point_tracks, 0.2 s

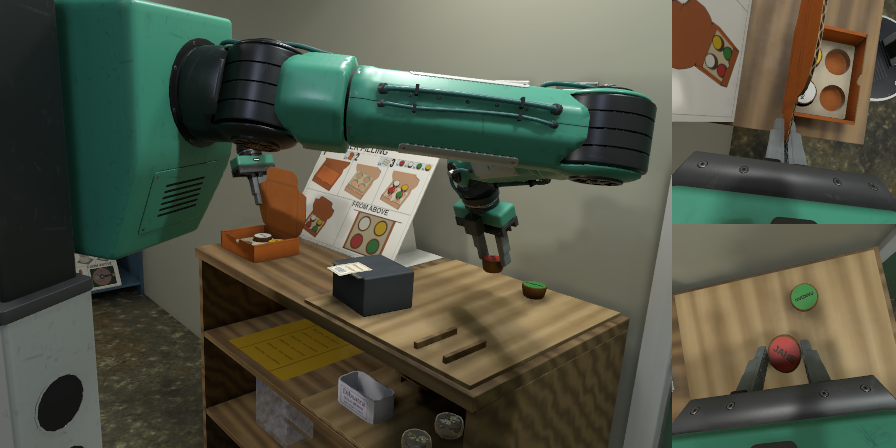R 312 62 1108, 31 82 47, 61 21 -77, 42. L -204 -64 1512, 22 97 -9, -78 12 -61, 2. Base. Camera 1216, 3 -97 -24
0: (481.4, 203.4, 1.051)
1: (480.3, 250.6, 1.131)
2: (506.2, 258.5, 1.084)
10: (250.0, 156.4, 1.523)
11: (255.7, 199.6, 1.505)
12: (262.6, 198.9, 1.519)
base: (0.000, 0.000, 0.000)

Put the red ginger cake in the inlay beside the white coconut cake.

0: (452.6, 197.2, 1.072)
1: (453.3, 244.1, 1.152)
2: (477.4, 251.4, 1.105)
10: (250.1, 156.5, 1.523)
11: (255.3, 199.7, 1.504)
12: (263.3, 198.9, 1.520)
